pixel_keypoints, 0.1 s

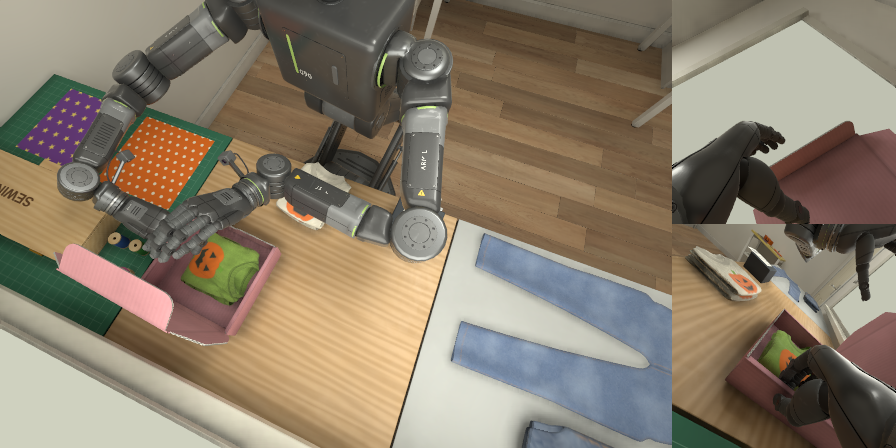R -405 20 775, 20 48 85, 90 26 -35, 6, tips 16 39 123, 21 60 125, 4 60 125, -13 59 122, -28 59 109. L -273 40 523, -59 81 3, 20 12 97, 90, tips 15 6 125, 21 -99 126, 4 -99 126, -13 -100 122, -28 -100 105. Base. Camera 779, -1 -37 -93

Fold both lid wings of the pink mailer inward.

R307473500339509498344511502t500503499i500498499m500499500r500499500l500499500 L391451485371532503327536489t500501500i500499500m500500500r500499500l500501500 B500500500
